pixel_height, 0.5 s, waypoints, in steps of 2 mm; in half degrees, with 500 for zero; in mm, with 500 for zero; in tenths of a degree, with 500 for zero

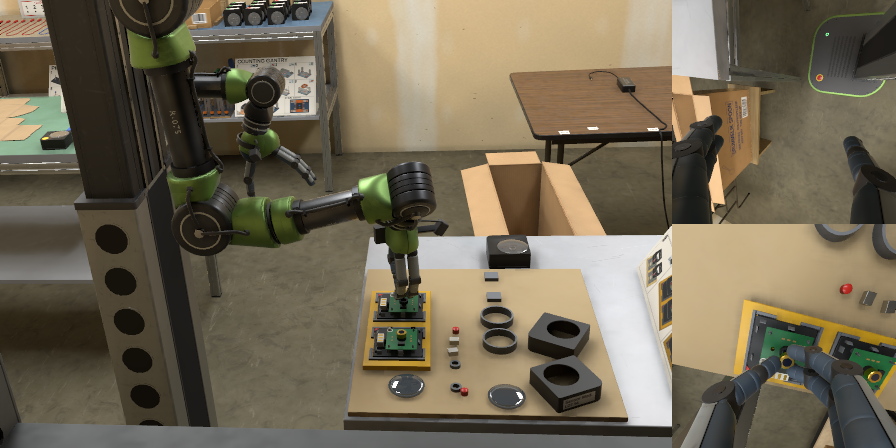R 70 765 1247, 0 100 0, 24 0 -97, 5, tips 0 -11 145, 12 12 147, -12 10 146. L -171 732 1646, 33 94 -4, -94 34 11, 126, tips 0 75 145, 12 -74 147, -12 -74 147. Base. Camera 1762, -3 45 89, 100 6 0

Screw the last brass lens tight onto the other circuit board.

R402289496500500500495t500507498i500493497m500495498 L280187515500500500500 B500500500
